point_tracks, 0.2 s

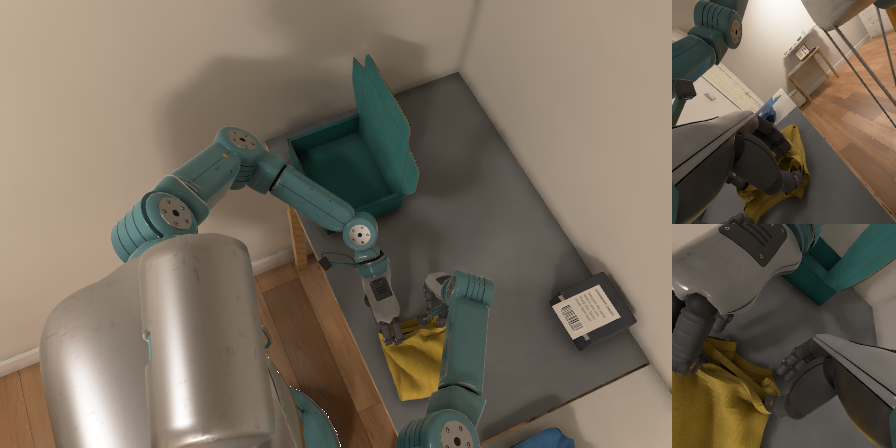R 209 183 1256, 6 69 72, -19 -70 69, 34, tips 15 22 124, 21 71 125, 4 71 125. L 100 218 1239, 13 68 72, -39 -64 67, 34, tips 15 -22 124, 21 -71 125, 4 -72 125. Base. Camera 1254, 0 -43 -90
0: (439.2, 274.8, 1.170)
1: (439.6, 321.8, 1.237)
2: (431.7, 300.9, 1.275)
3: (0.015, 0.022, 0.124)
4: (0.021, 0.071, 0.125)
5: (0.004, 0.071, 0.125)
10: (379.0, 294.4, 1.153)
11: (377.8, 319.2, 1.257)
12: (389.4, 339.2, 1.221)
13: (0.015, -0.022, 0.124)
14: (0.021, -0.071, 0.125)
15: (0.004, -0.072, 0.125)
base: (0.000, 0.000, 0.000)

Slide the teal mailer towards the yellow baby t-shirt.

0: (438.8, 273.0, 1.169)
1: (438.7, 318.9, 1.239)
2: (430.9, 297.7, 1.275)
5: (0.004, 0.072, 0.125)
10: (378.6, 292.6, 1.152)
11: (376.7, 315.8, 1.259)
12: (388.3, 336.2, 1.224)
14: (0.021, -0.072, 0.125)
15: (0.004, -0.071, 0.125)
